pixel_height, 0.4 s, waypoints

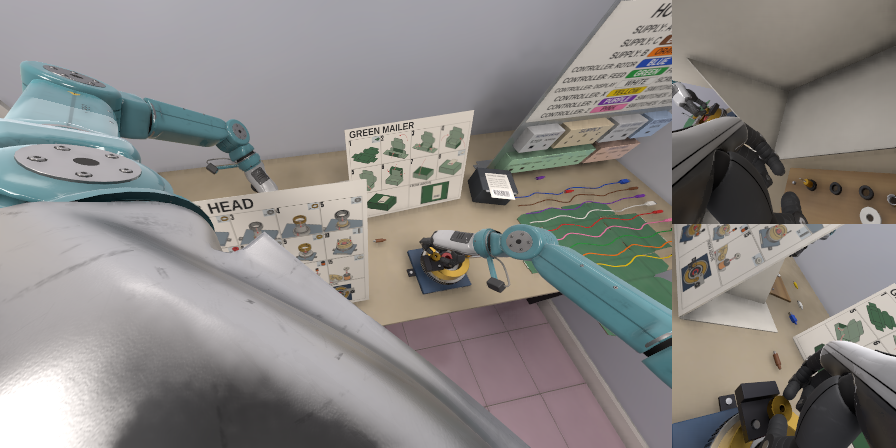R 274 572 247, 1 100 0, -76 0 65, 10, tips 17 29 106, 18 65 107, 6 43 73. L -201 568 414, 0 100 0, -75 0 66, 11, tips 17 -28 107, 18 -66 107, 6 -44 74. Base. Head 39 58. Camera 674, 0 85 53, 100 0 0

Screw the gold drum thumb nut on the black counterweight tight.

R434257101500563501496t500503499i500496499m500500496 L271206106500500500501t500500500i500500500m499500500 B500500500
